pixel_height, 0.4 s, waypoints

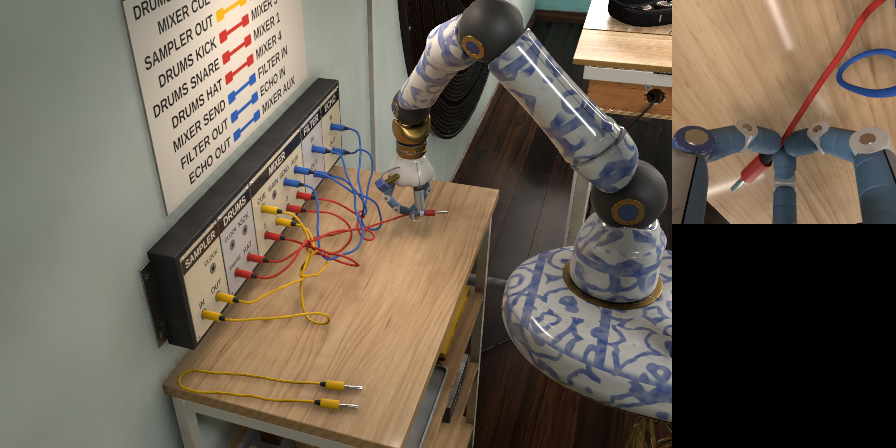R 115 862 1303, 1 100 0, -26 0 96, 2, tips 0 -12 133, 8 5 132, -5 4 134. Base. Camera 896, -3 56 83, 100 5 0

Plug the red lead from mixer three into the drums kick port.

R416207080500485499498t500505497i496497497m506496495 B500500500
